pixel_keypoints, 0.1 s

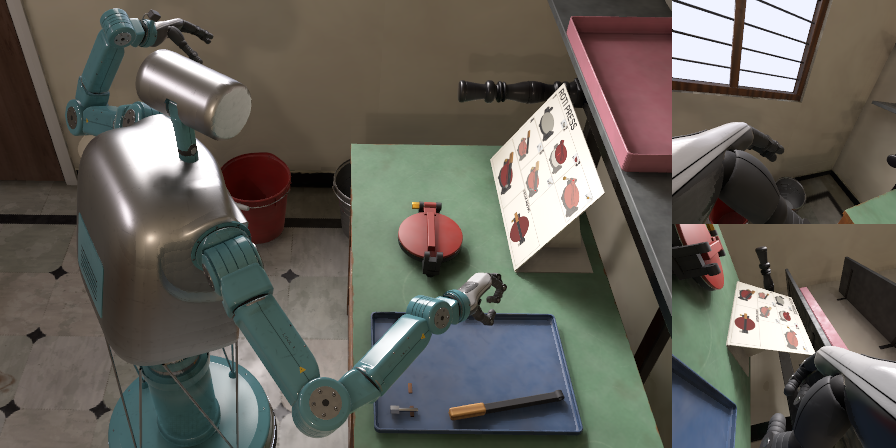R 345 173 1563, 70 47 54, 38 -88 27, 15, tips 17 26 106, 17 68 108, 6 43 74. L -332 -438 1852, 80 48 37, -7 68 -73, 96, tips 15 12 123, 21 -106 124, 4 -106 125. Base. Camera 2115, 1 -71 -71

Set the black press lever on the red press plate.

R627602495654658493658640495i500501500m500500500 L325196500 B500500500
